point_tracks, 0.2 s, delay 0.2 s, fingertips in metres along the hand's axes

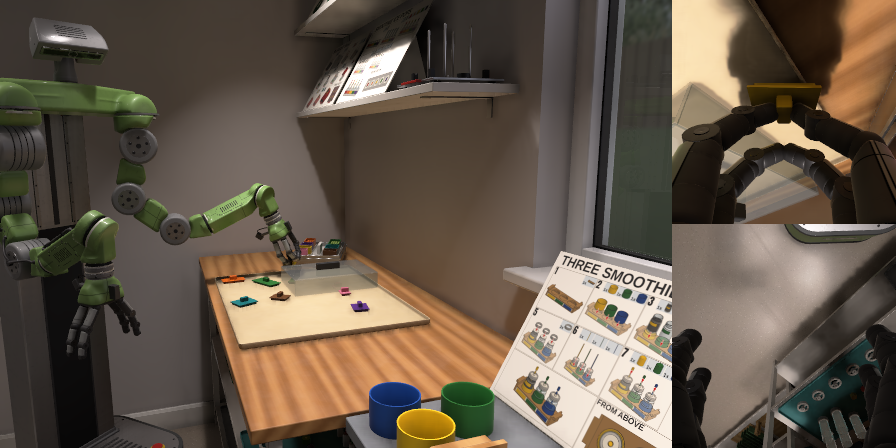R -527 265 1182, 1 99 16, 45 -15 88, 126, tips 18 -74 147, 18 74 147, -18 74 147, -18 -74 147. L -153 124 1845, 42 88 23, 24 -35 91, 6, tips 18 11 146, 18 -12 146, -18 -5 144, -18 6 144. Base. Camera 480, -1 -99 -16
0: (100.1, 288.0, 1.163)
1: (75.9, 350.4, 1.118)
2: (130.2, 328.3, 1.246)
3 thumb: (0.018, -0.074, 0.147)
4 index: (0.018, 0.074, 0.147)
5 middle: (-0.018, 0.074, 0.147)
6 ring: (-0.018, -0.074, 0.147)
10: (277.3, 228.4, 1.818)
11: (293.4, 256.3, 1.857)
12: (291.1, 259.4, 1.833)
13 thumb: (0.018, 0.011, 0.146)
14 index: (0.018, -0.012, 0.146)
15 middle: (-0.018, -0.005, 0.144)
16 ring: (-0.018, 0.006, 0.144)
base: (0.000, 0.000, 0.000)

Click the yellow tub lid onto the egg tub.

0: (100.0, 288.1, 1.163)
1: (75.8, 350.5, 1.118)
2: (130.1, 328.4, 1.246)
10: (280.0, 219.3, 1.841)
11: (294.5, 246.8, 1.888)
12: (294.2, 248.8, 1.869)
13 thumb: (0.018, 0.004, 0.143)
14 index: (0.018, -0.002, 0.142)
15 middle: (-0.018, 0.000, 0.142)
16 ring: (-0.018, 0.002, 0.142)
